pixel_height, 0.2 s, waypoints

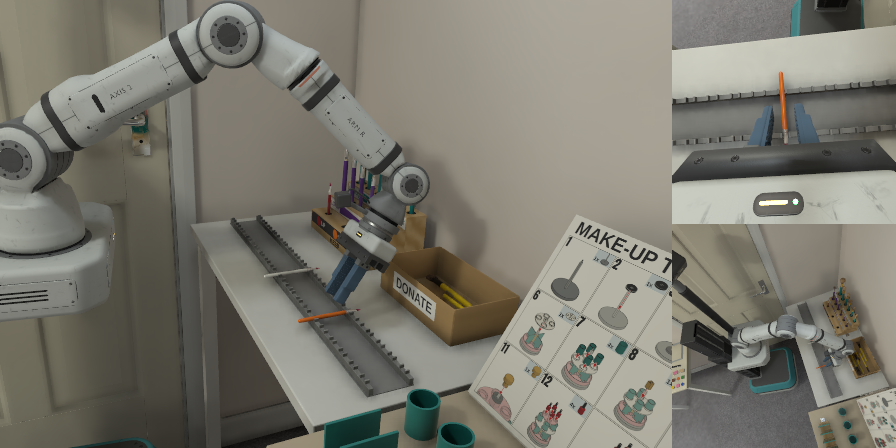R 22 462 904, -49 84 -24, -42 1 91, 26. Camera 522, 2 35 94, 100 -4 0

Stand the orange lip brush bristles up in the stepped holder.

R335303037
